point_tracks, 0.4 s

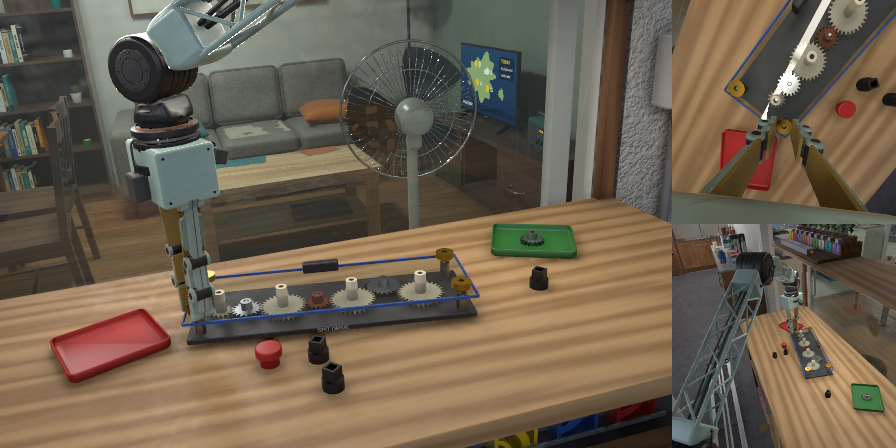R -209 110 929, 7 93 36, 59 26 -77, 27. Base. Camera 495, -7 -93 -36
0: (180.8, 222.0, 0.885)
1: (187.5, 291.8, 0.947)
2: (200.6, 302.8, 0.911)
base: (0.000, 0.000, 0.000)

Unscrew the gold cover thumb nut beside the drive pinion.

0: (180.6, 221.9, 0.886)
1: (187.6, 296.6, 0.932)
2: (199.8, 297.4, 0.927)
